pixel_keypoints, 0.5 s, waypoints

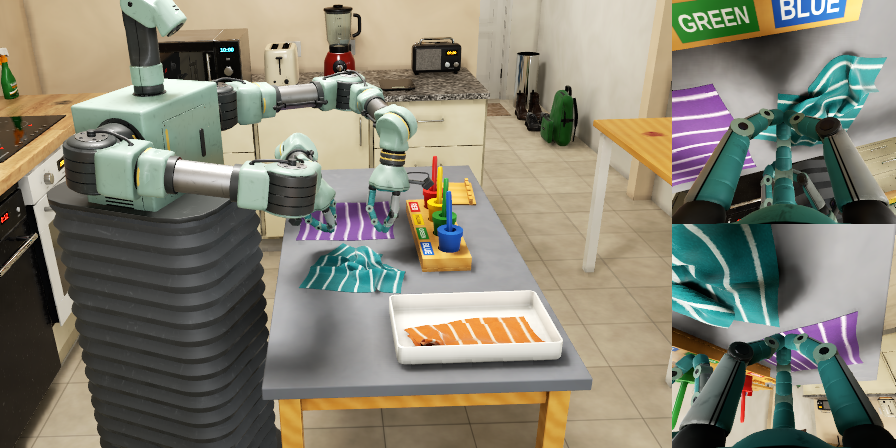R -18 5 1646, 29 67 68, -50 -50 71, 0, tips 0 -7 147, 6 4 148, -7 4 147. L 114 5 1612, -11 97 24, 39 26 -88, 0, tips 0 7 146, 7 -4 148, -6 -4 147. Base. Camera 739, -3 -91 -41

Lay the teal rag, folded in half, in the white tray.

R491472510507528507503522508t500504498i495497497m505498498 L557424499t500497498i495504497m505504497 B500500500
